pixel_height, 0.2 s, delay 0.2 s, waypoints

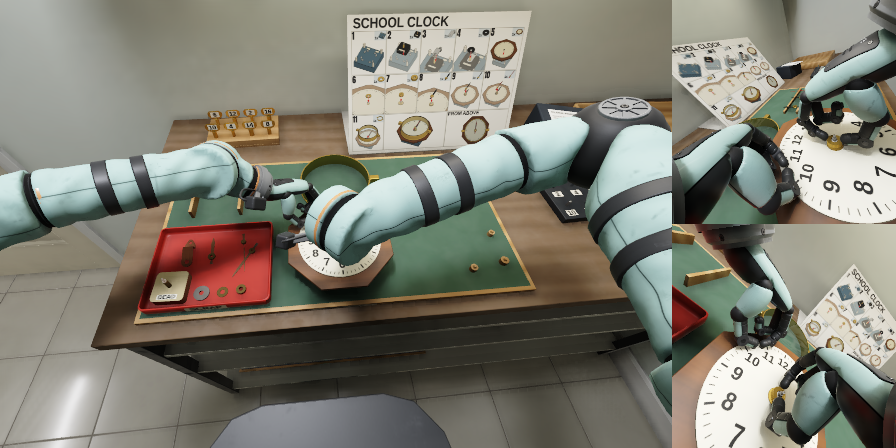R 14 449 294, 0 100 1, 14 -1 99, 6, tips 14 25 90, 16 51 92, 6 38 53. L -40 456 334, 39 87 -31, -64 1 -77, 0, tips 15 -31 90, 15 -48 92, 5 -37 62. Base. Head -5 46. Camera 520, 1 81 58, 100 -1 0

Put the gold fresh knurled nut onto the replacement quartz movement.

R339236070500463499505t500496500i500503500m500500501 L312220064500500500501t499500501i500499499m500500501 B500501500
